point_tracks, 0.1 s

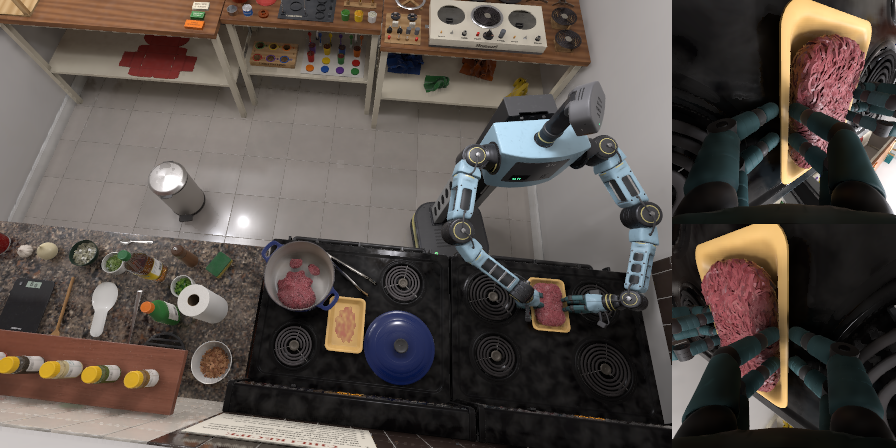R 782 313 1448, 57 35 74, -82 14 56, 7, tips 19 -11 131, 19 12 131, -19 12 131, -19 -12 131. L 920 325 1443, -57 25 78, -82 -28 -50, 8, tips 19 12 131, 19 -13 131, -19 -13 131, -19 13 130. Base. Camera 1490, -1 -37 -93
0: (524.8, 295.4, 1.359)
1: (534.1, 301.2, 1.440)
2: (526.4, 301.3, 1.456)
3: (0.019, -0.011, 0.131)
4: (0.019, 0.012, 0.131)
5: (-0.019, 0.012, 0.131)
6: (-0.019, -0.012, 0.131)
10: (599.9, 302.0, 1.349)
11: (563.8, 303.9, 1.436)
12: (567.3, 305.0, 1.450)
13: (0.019, 0.012, 0.131)
14: (0.019, -0.013, 0.131)
15: (-0.019, -0.013, 0.131)
16: (-0.019, 0.013, 0.130)
base: (0.000, 0.000, 0.000)

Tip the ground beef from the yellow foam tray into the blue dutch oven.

0: (524.3, 295.6, 1.362)
1: (533.1, 301.4, 1.444)
2: (526.4, 301.5, 1.458)
3: (0.019, -0.013, 0.131)
4: (0.019, 0.007, 0.131)
5: (-0.019, 0.007, 0.131)
6: (-0.019, -0.013, 0.131)
10: (599.2, 302.4, 1.352)
11: (563.4, 304.2, 1.440)
12: (566.6, 305.2, 1.452)
13: (0.019, 0.013, 0.131)
14: (0.019, -0.009, 0.131)
15: (-0.019, -0.009, 0.131)
16: (-0.019, 0.010, 0.131)
